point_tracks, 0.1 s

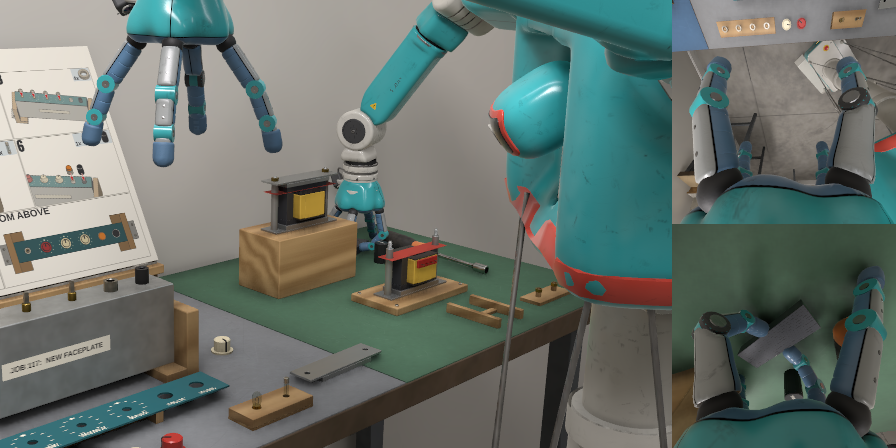R 39 46 1686, -2 97 26, 94 11 -31, 23, tips 0 -29 111, 88 0 116, 0 8 110, -87 0 116. L -124 -71 786, -3 97 25, 4 -25 97, 126, tips 0 73 123, 73 0 123, 0 -73 123, -73 0 123. Base. Camera 1324, 3 -97 -25
0: (359.2, 181.7, 1.655)
1: (345.4, 247.9, 1.693)
2: (369.3, 250.8, 1.679)
3: (0.000, -0.029, 0.111)
4: (0.088, 0.000, 0.116)
5: (0.000, 0.008, 0.110)
6: (-0.087, 0.000, 0.116)
10: (180.0, -18.2, 0.755)
11: (196.8, 121.3, 0.856)
12: (162.4, 151.2, 0.715)
13: (0.000, 0.073, 0.123)
14: (0.073, 0.000, 0.123)
15: (0.000, -0.073, 0.123)
16: (-0.073, 0.000, 0.123)
base: (0.000, 0.000, 0.000)

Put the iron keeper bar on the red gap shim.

0: (359.8, 179.6, 1.654)
1: (349.9, 246.3, 1.690)
2: (365.7, 248.2, 1.681)
3: (0.000, -0.020, 0.107)
4: (0.082, 0.000, 0.119)
5: (0.000, -0.006, 0.099)
6: (-0.081, 0.000, 0.119)
10: (180.1, -18.2, 0.755)
11: (196.8, 121.3, 0.856)
12: (162.4, 151.2, 0.715)
